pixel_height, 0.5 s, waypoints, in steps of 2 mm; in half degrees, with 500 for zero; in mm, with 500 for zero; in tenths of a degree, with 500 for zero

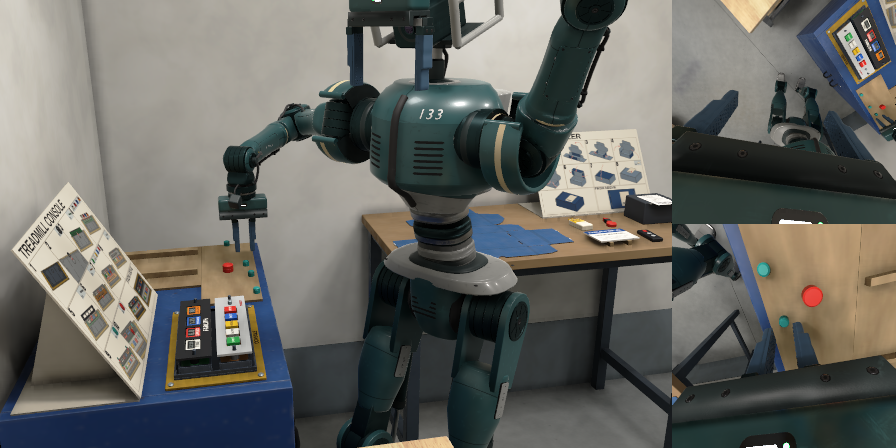R -226 515 1501, 0 100 0, -98 0 -18, 24. L 73 87 974, 0 100 0, -72 0 70, 110. Base. Camera 1472, -1 30 96, 100 2 0

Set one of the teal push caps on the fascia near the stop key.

R245258461 L387078693 B500500500
